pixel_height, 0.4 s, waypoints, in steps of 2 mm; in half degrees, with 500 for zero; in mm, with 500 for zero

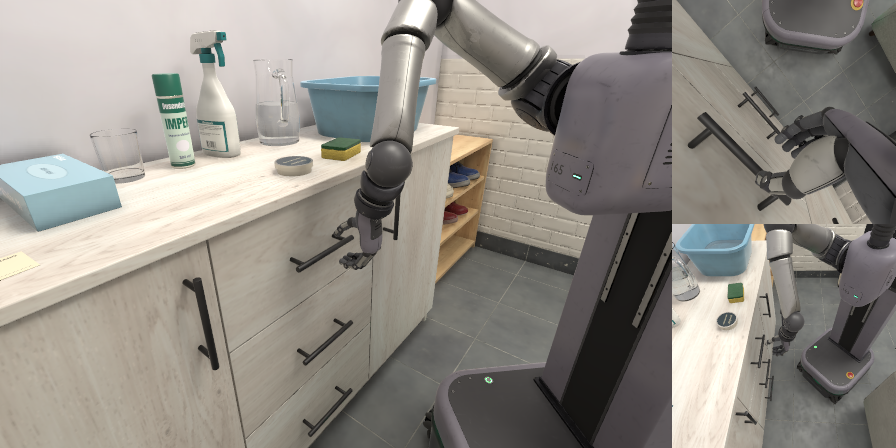R 12 332 607, -65 54 53, 42 84 -34, 36, tips 13 15 104, 18 63 105, 3 64 105, -10 64 102. Camera 1025, -1 43 90, 100 1 0

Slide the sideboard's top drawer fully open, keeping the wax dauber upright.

R326250331500500500487t500506500i500492500m500492500r500492500
